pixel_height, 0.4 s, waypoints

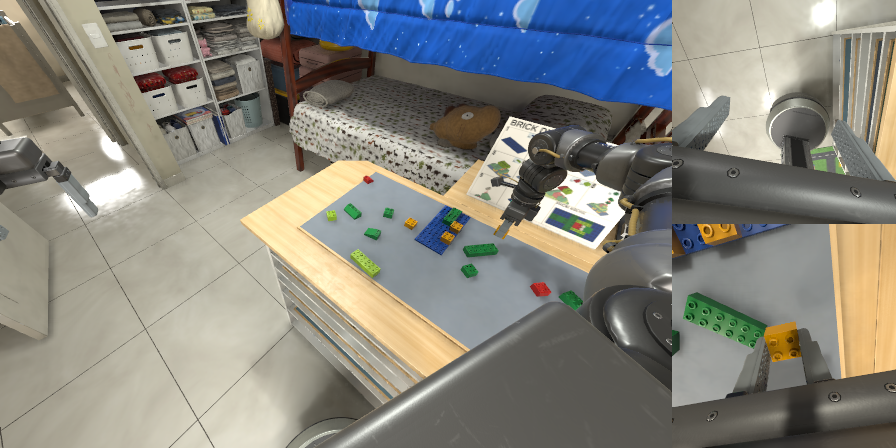R 513 579 537, 0 100 0, 68 0 73, 30. L -469 291 294, 0 100 0, 90 0 44, 110. Base. Head -26 46. Camera 651, 0 72 70, 100 0 0

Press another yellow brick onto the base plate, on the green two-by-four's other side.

R454211076501499500488 L044218360 B500500500
